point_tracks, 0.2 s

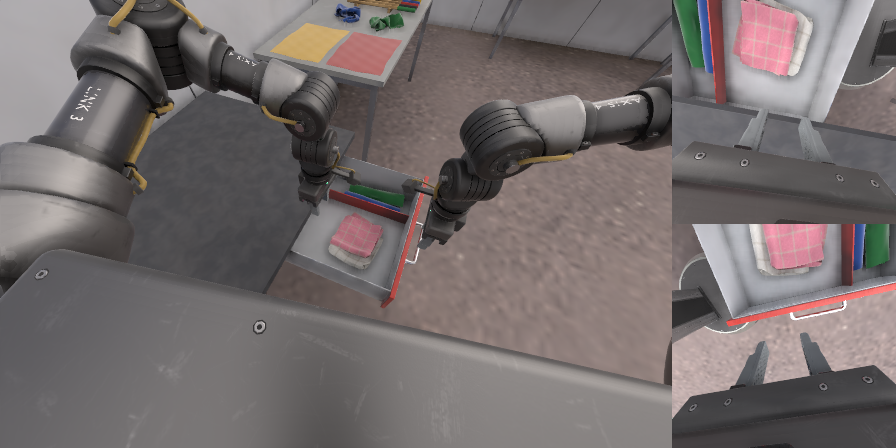R 221 29 556, 0 49 87, 38 -80 46, 45. L -43 -56 617, -1 47 88, -43 80 -43, 44. Base. Head 12 60. Camera 1403, 0 -50 -87
0: (444.8, 207.9, 0.452)
1: (421.4, 245.7, 0.541)
2: (426.7, 224.0, 0.571)
10: (316.7, 174.0, 0.511)
11: (313.8, 211.8, 0.603)
12: (324.5, 194.2, 0.631)
base: (0.000, 0.000, 0.000)
head: (0.210, 1.048)

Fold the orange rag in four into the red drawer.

0: (446.0, 207.5, 0.448)
1: (422.4, 245.7, 0.538)
2: (427.6, 223.9, 0.568)
10: (310.0, 171.0, 0.497)
11: (309.3, 211.7, 0.586)
12: (319.4, 193.6, 0.616)
